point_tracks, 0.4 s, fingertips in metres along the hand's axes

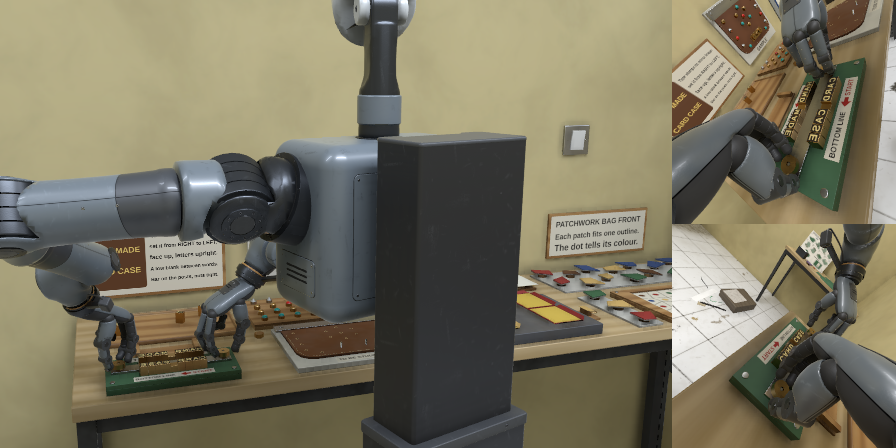R -222 244 1419, -3 98 20, -88 7 -47, 27, tips 17 25 124, 25 69 125, 6 69 125, -13 40 66. L -417 257 1355, 0 97 22, -37 21 -90, 28, tips 17 -25 123, 26 -69 125, 6 -69 124, -13 -40 66. Base. Camera 578, 0 -98 -21
0: (223.5, 287.8, 1.395)
1: (234.8, 344.0, 1.430)
2: (212.2, 347.5, 1.408)
3 thumb: (0.017, 0.025, 0.124)
4 index: (0.025, 0.069, 0.125)
5 middle: (0.006, 0.069, 0.125)
6 ring: (-0.013, 0.040, 0.066)
10: (111.4, 297.9, 1.329)
11: (107.4, 362.8, 1.334)
12: (123.8, 353.3, 1.377)
13 thumb: (0.017, -0.025, 0.123)
14 index: (0.026, -0.069, 0.125)
15 middle: (0.006, -0.069, 0.124)
16 ring: (-0.013, -0.040, 0.066)
base: (0.000, 0.000, 0.000)

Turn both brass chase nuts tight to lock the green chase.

0: (222.9, 288.7, 1.397)
1: (231.0, 343.4, 1.439)
2: (214.8, 350.2, 1.401)
4 index: (0.025, 0.068, 0.125)
5 middle: (0.006, 0.068, 0.125)
10: (114.4, 299.3, 1.330)
11: (115.7, 364.4, 1.334)
12: (120.5, 354.1, 1.381)
14 index: (0.025, -0.069, 0.125)
16 ring: (-0.013, -0.041, 0.067)
